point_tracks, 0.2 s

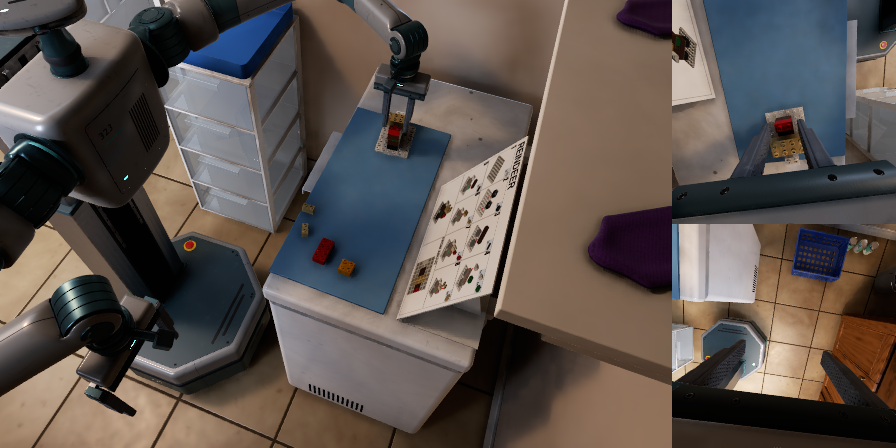R -320 250 840, -2 55 84, -34 78 -52, 128. L 160 -269 1313, -1 55 84, -94 -29 18, 45. Base. Camera 1927, 1 -55 -84
0: (124.5, 345.1, 0.740)
1: (170.6, 330.1, 0.879)
2: (124.3, 411.3, 0.802)
10: (400.0, 87.7, 1.212)
11: (382.9, 119.6, 1.319)
12: (406.4, 125.8, 1.307)
base: (0.000, 0.000, 0.000)

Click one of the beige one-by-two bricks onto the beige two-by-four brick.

0: (124.4, 345.1, 0.740)
1: (170.6, 330.2, 0.879)
2: (124.2, 411.4, 0.802)
10: (396.9, 83.6, 1.186)
11: (380.5, 113.8, 1.298)
12: (402.9, 125.5, 1.275)
